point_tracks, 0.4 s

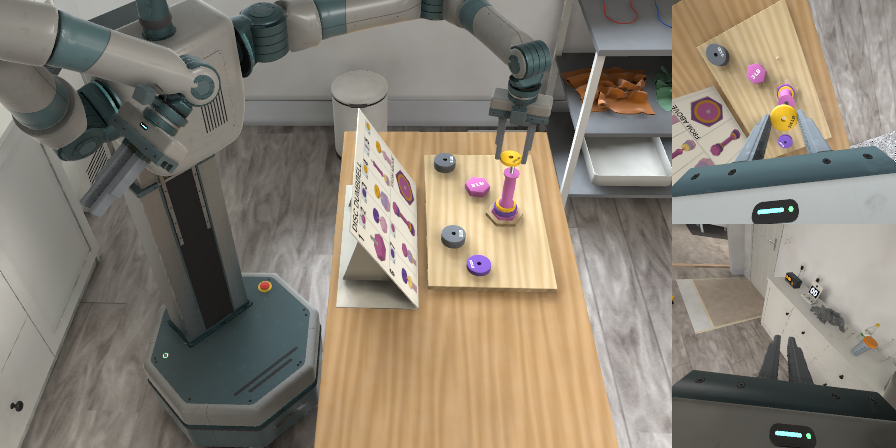R -393 -32 1105, -63 78 2, -71 -58 39, 14. L 414 -162 1600, 4 70 72, 94 21 -26, 49. Base. Camera 1290, -5 -69 -72
0: (139.4, 145.8, 1.103)
1: (99.3, 209.3, 1.098)
2: (87.4, 197.4, 1.111)
10: (518.3, 112.8, 1.514)
11: (525.4, 156.8, 1.591)
12: (495.8, 151.5, 1.609)
base: (0.000, 0.000, 0.000)

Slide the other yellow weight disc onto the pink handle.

0: (139.3, 146.1, 1.103)
1: (99.2, 209.6, 1.098)
2: (87.3, 197.7, 1.111)
10: (522.7, 109.1, 1.519)
11: (527.8, 152.5, 1.598)
12: (502.4, 148.2, 1.613)
